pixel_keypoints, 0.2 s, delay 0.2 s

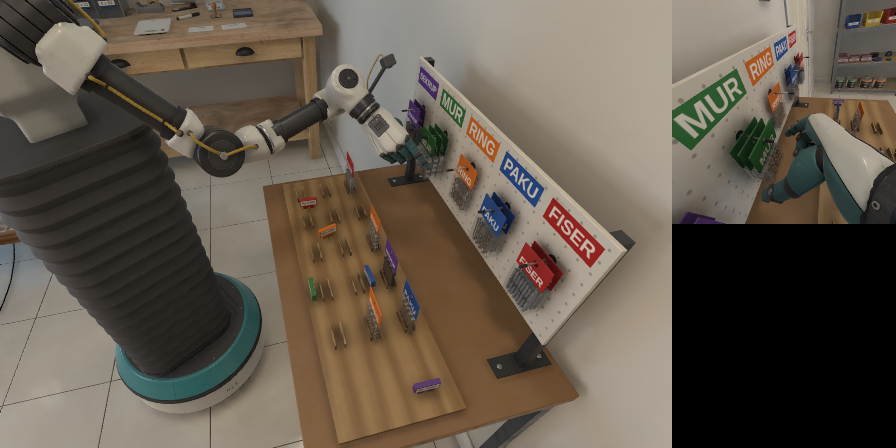R 187 -165 840, 69 37 62, 23 70 -68, 60, tips 15 -4 124, 15 98 126, 6 44 71, -10 41 63, -22 40 55. Base. Camera 716, -1 -70 -71

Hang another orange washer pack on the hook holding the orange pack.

R514380490543404494555438488t500499500i500500500m500499503r500500503l501500503 B500500500
